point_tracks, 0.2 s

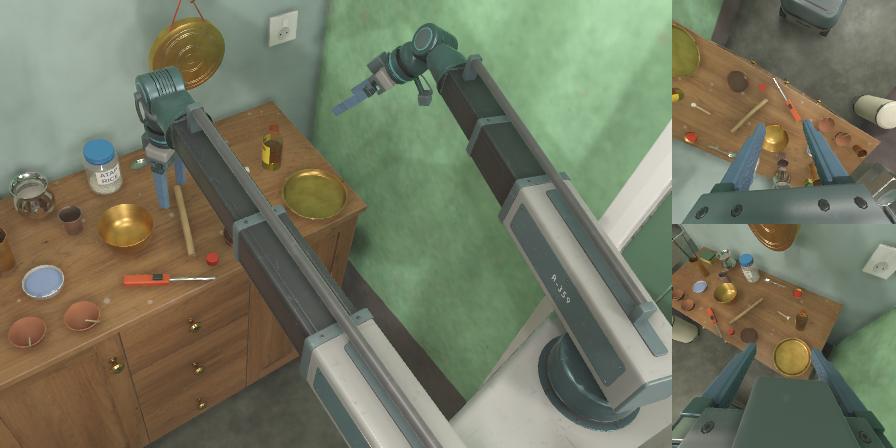R 26 -262 1345, -66 29 69, 45 -58 68, 80. L -307 -64 1193, -13 62 77, -32 71 -63, 54. Camera 2039, 13 -62 -78
0: (388.0, 73.0, 1.262)
1: (336.5, 109.8, 1.311)
2: (357.3, 88.4, 1.378)
10: (166.4, 142.9, 1.101)
11: (161.7, 202.6, 1.170)
12: (180.8, 175.9, 1.217)

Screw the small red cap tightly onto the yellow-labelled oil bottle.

0: (377.0, 55.6, 1.275)
1: (322.6, 87.6, 1.317)
2: (341.7, 65.6, 1.384)
10: (180.9, 135.2, 1.117)
11: (177.0, 194.8, 1.186)
12: (191.8, 167.6, 1.233)
